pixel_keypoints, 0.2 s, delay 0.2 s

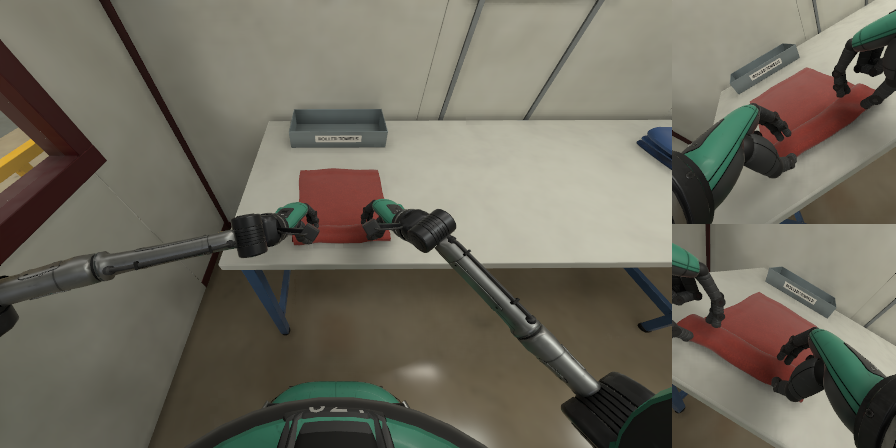R 85 12 620, -27 47 84, -13 -88 46, 28, tips 15 26 124, 23 69 125, 6 69 125, -10 40 65, -22 39 59. L -65 21 613, 28 48 83, -14 88 -46, 27, tips 15 -25 124, 24 -67 125, 7 -68 125, -10 -40 66, -21 -39 59. Base. Head 0 46. Camera 1341, 0 -64 -77

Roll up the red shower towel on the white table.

R552470508533522504529493509t500499500i500501500m500502501r500501501l500500501 L455474508472526504477497510t499501500i500498500m500498500r500500501l500499500
